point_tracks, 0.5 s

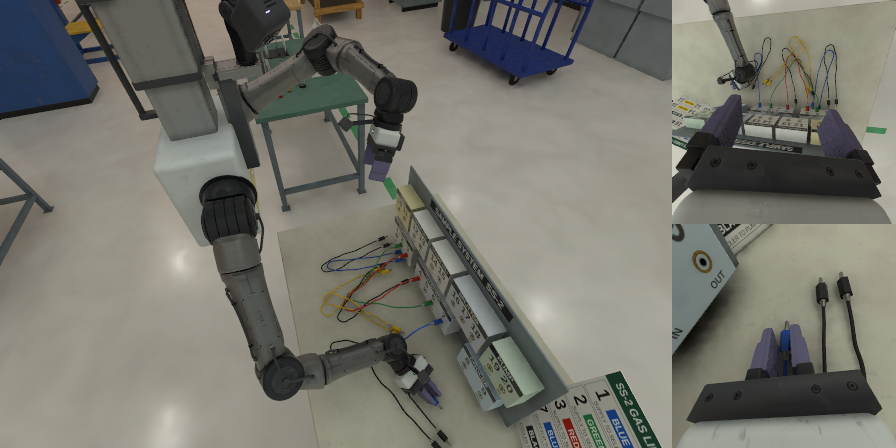R 270 483 903, 66 75 -9, -70 56 -44, 17. L 95 -141 803, -22 84 50, -6 -52 85, 94. Base. Camera 1033, -6 -67 -74
0: (401.9, 361.2, 0.914)
1: (434.6, 389.4, 0.912)
2: (427.1, 400.1, 0.895)
10: (387.3, 118.4, 0.743)
11: (369.5, 158.5, 0.851)
12: (376.9, 175.5, 0.754)
base: (0.000, 0.000, 0.000)

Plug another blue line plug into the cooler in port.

0: (401.7, 359.5, 0.909)
1: (433.0, 390.2, 0.903)
2: (429.0, 395.9, 0.894)
10: (387.3, 118.4, 0.743)
11: (369.6, 158.5, 0.851)
12: (377.0, 175.5, 0.754)
